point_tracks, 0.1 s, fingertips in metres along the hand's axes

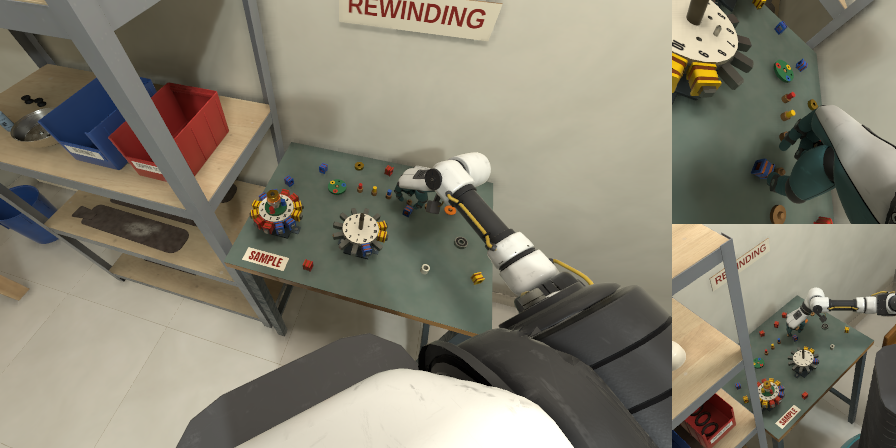R 202 -62 847, 9 46 88, -80 -50 34, 18, tips 15 24 125, 15 70 126, 7 44 74, -10 40 65, -22 39 59. Base. Head -25 55. Camera 1529, 0 -57 -82
0: (413.8, 174.6, 0.741)
1: (413.9, 203.8, 0.840)
2: (401.9, 197.4, 0.853)
3 thumb: (0.015, 0.024, 0.125)
4 index: (0.015, 0.070, 0.126)
5 middle: (0.007, 0.044, 0.074)
6 ring: (-0.010, 0.040, 0.065)
7 little: (-0.022, 0.039, 0.059)
base: (0.000, 0.000, 0.000)
head: (-0.431, 0.965)

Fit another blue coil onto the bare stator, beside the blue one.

0: (414.0, 176.6, 0.750)
1: (414.5, 204.0, 0.851)
2: (402.4, 198.1, 0.863)
5 middle: (0.007, 0.044, 0.073)
7 little: (-0.021, 0.039, 0.059)
head: (-0.430, 0.965)
